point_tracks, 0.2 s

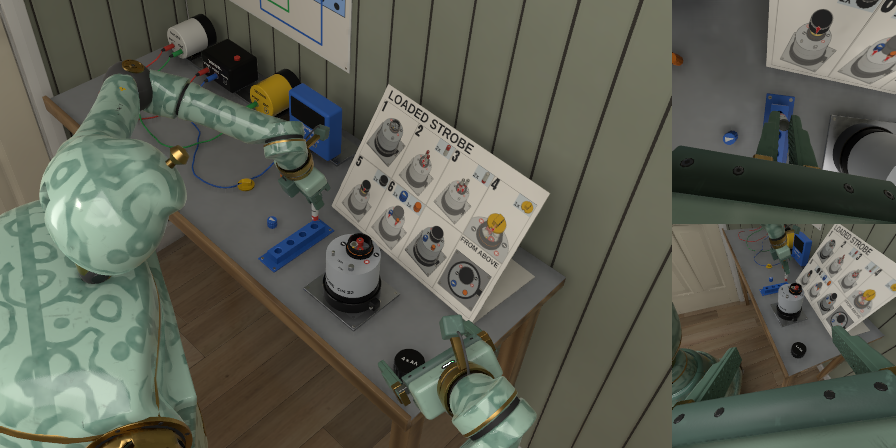R 120 169 1032, -27 -22 94, 86 -49 13, 110. L -43 -48 1549, 25 50 83, 63 57 -53, 12. Base. Camera 1186, 1 -69 -72
0: (459.5, 383.2, 0.920)
1: (382.0, 371.0, 1.024)
2: (462.2, 322.0, 1.040)
10: (297.1, 166.6, 1.450)
11: (318.8, 203.8, 1.541)
12: (309.3, 195.2, 1.558)
base: (0.000, 0.000, 0.000)

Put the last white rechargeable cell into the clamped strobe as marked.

0: (459.4, 383.3, 0.920)
1: (382.0, 371.0, 1.024)
2: (462.2, 322.1, 1.040)
10: (304.5, 159.1, 1.407)
11: (325.7, 197.5, 1.499)
12: (318.0, 190.2, 1.513)
